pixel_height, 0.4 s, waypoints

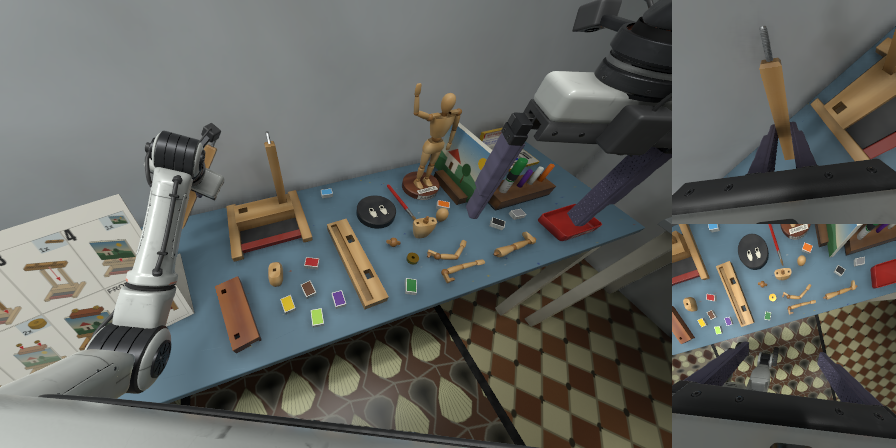R 261 264 238, 0 100 0, 100 0 -9, 128. L -353 446 473, -41 76 50, 85 52 -10, 23. Base. Camera 607, 0 78 63, 100 0 0

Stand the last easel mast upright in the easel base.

R526209343 L214182168534484478477 B500500500
